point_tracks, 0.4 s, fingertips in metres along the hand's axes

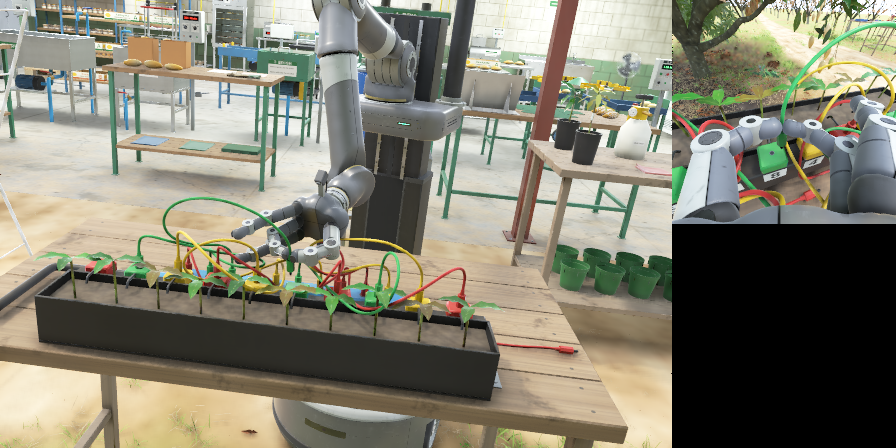R -85 58 1030, -42 53 -74, -91 -21 37, 0, tips 0 -15 158, 30 95 176, 0 8 160, -30 102 174. Base. Camera 572, 9 -94 -34
0: (317.0, 220.3, 1.118)
1: (292.1, 256.8, 1.026)
2: (282.3, 254.3, 1.033)
3 thumb: (0.000, -0.015, 0.158)
4 index: (0.030, 0.095, 0.176)
5 middle: (0.000, 0.008, 0.160)
6 ring: (-0.030, 0.102, 0.174)
base: (0.000, 0.000, 0.000)

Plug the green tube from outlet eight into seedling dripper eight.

0: (316.2, 222.7, 1.119)
1: (291.5, 259.5, 1.027)
2: (281.7, 256.9, 1.034)
3 thumb: (0.000, -0.010, 0.155)
4 index: (0.030, 0.094, 0.177)
5 middle: (0.000, 0.001, 0.156)
6 ring: (-0.030, 0.108, 0.170)
